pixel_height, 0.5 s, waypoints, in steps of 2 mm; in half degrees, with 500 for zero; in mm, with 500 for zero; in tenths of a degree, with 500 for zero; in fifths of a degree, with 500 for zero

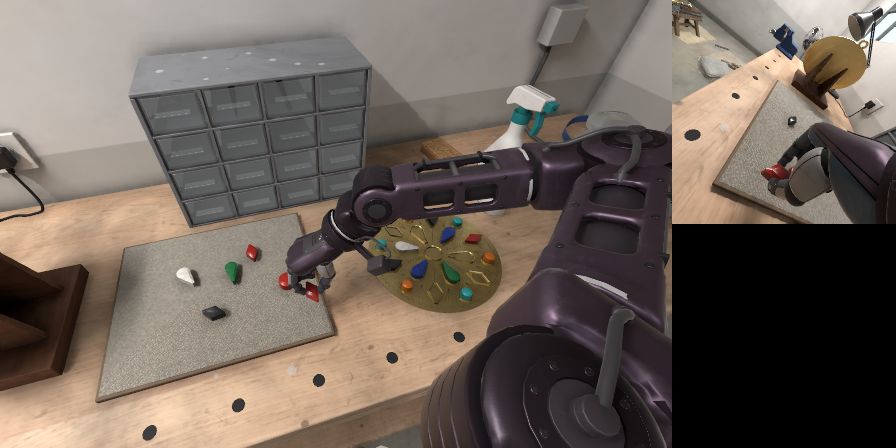R -40 460 296, 2 100 -2, -100 2 -9, 7, tips 13 25 104, 13 53 105, 5 37 55, -8 34 49, -18 34 45. Base. Head -43 46. Camera 1407, 0 72 69, 100 0 0

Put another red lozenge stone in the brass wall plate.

R395276472501554499493t501514495i502486495m500501499r499501499l500501499 B500500500 E501500
